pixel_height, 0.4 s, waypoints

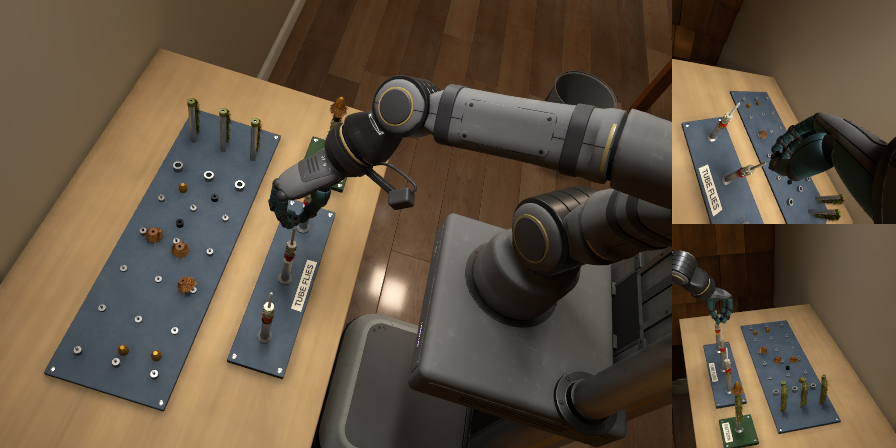R 48 619 398, 0 100 0, -98 0 -18, 3, tips 12 30 104, 20 48 105, 5 44 105. Base. Camera 802, 14 84 53, 99 -16 0

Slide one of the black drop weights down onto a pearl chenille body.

R296220175500500499497t500506498i499496499m500498499 B501500499
